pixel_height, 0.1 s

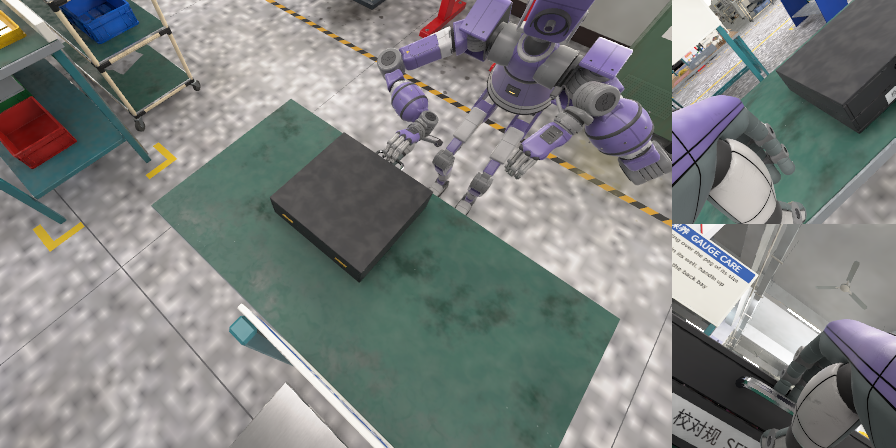R 181 855 658, -59 42 -68, -28 -91 -31, 32, tips 15 23 125, 21 70 126, 4 70 125, -13 71 121. L 491 726 541, -12 99 -8, 81 14 56, 26, tips 15 -26 124, 21 -67 125, 4 -67 125, -13 -68 122. Base. Camera 919, -1 89 45, 100 1 0

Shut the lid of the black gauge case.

R395157070500500500499t500500500m500499500r500499500 L514165193500500500501t500500500i500500500m501500500r500500499 B500500500
